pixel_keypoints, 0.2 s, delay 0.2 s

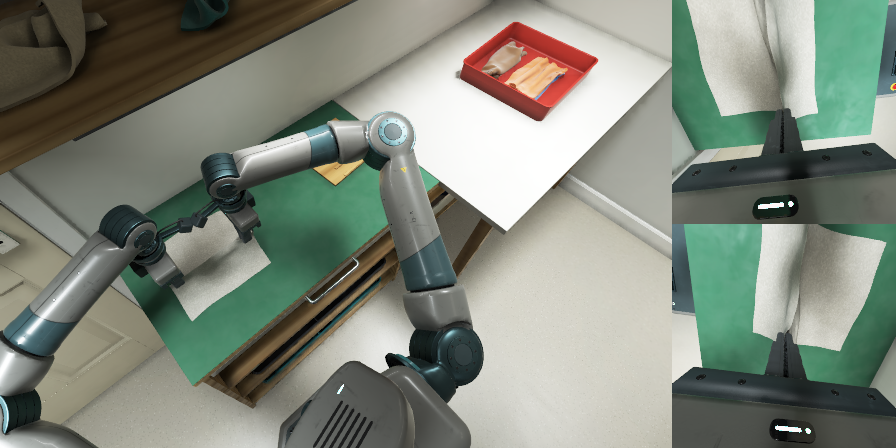R -231 31 949, -4 48 88, -67 -67 33, 3. L -378 134 886, -5 48 87, 67 67 -33, 3. Base. Camera 903, 0 -52 -85

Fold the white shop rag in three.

R391460504404502504396490506 L313530504335567505328554506
